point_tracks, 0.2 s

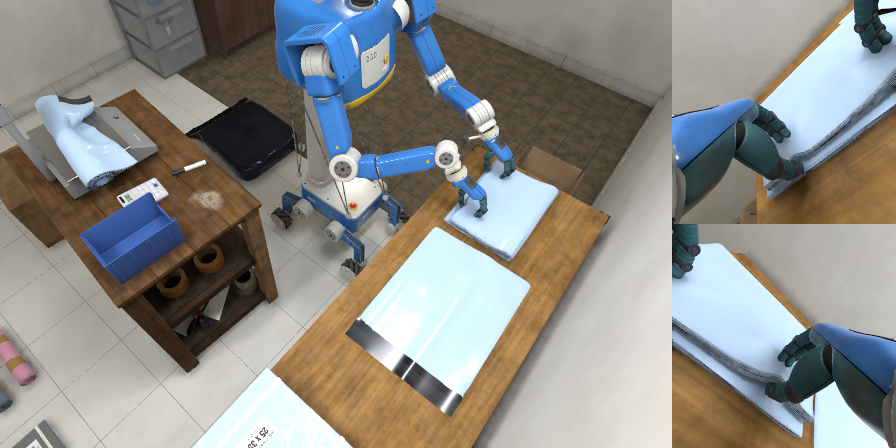R 445 -53 1414, 9 63 77, 77 45 -46, 40, tips 15 20 125, 21 75 126, 4 76 126. L 563 -185 1505, 9 63 77, -76 -46 46, 43, tips 15 -17 125, 21 -74 126, 4 -76 126. Base. Camera 1967, 1 -56 -83
0: (475.0, 181.5, 1.321)
1: (460.9, 203.0, 1.428)
2: (477.4, 211.0, 1.400)
3: (0.015, 0.020, 0.125)
4: (0.021, 0.075, 0.126)
5: (0.004, 0.076, 0.126)
10: (501.8, 144.5, 1.412)
11: (486.2, 167.1, 1.519)
12: (502.9, 174.3, 1.490)
13: (0.015, -0.017, 0.125)
14: (0.021, -0.074, 0.126)
15: (0.004, -0.076, 0.126)
base: (0.000, 0.000, 0.000)

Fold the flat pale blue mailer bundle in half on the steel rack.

0: (478.7, 184.0, 1.319)
1: (464.1, 204.9, 1.424)
2: (475.5, 211.2, 1.408)
3: (0.015, 0.025, 0.125)
4: (0.021, 0.068, 0.126)
5: (0.004, 0.075, 0.126)
10: (505.1, 146.9, 1.410)
11: (488.9, 168.8, 1.516)
12: (501.2, 175.0, 1.497)
13: (0.015, -0.018, 0.125)
14: (0.021, -0.068, 0.126)
15: (0.004, -0.071, 0.126)
